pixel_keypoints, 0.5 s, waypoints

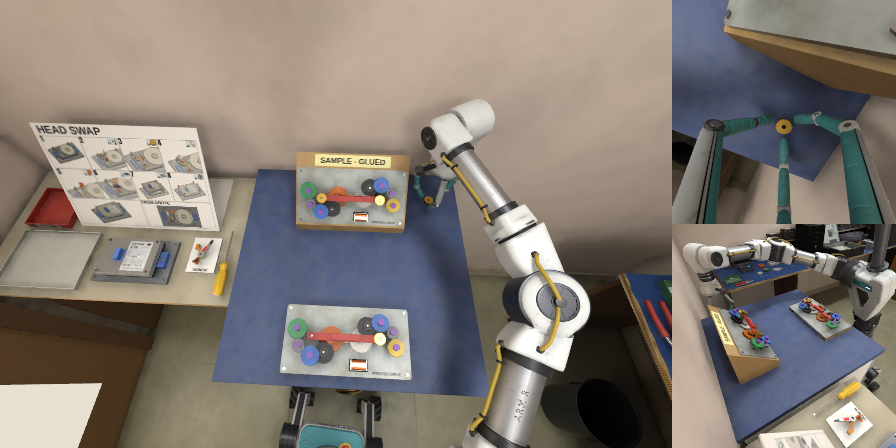R 277 -74 859, 0 48 88, 15 -87 47, 37, tips 0 -25 200, 21 12 200, -22 12 200. Base. Camera 738, 0 -47 -88

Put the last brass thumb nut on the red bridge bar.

R604424502591471506591453498t500508500i493496500m507495500 B500500500
